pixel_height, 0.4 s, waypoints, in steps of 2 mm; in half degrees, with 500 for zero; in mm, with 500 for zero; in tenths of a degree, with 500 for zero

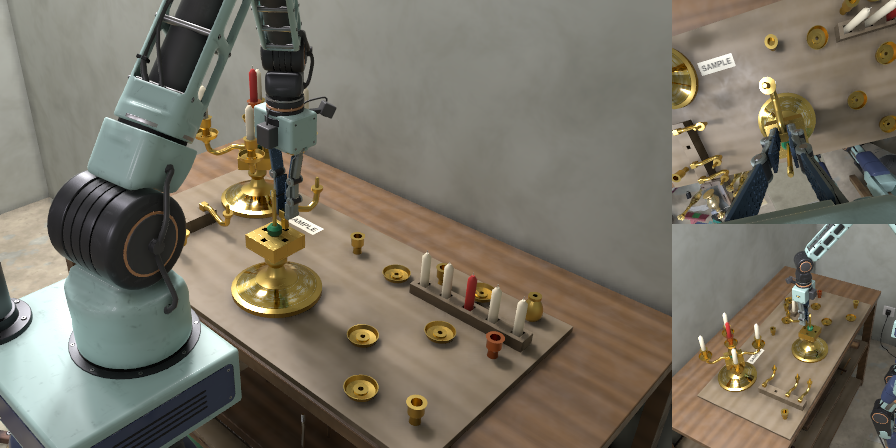R -80 626 1111, -1 100 0, 72 1 -69, 15. Base. Camera 1613, 1 51 86, 100 -1 0

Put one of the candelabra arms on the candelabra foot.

R286208489500500501492 B500500500
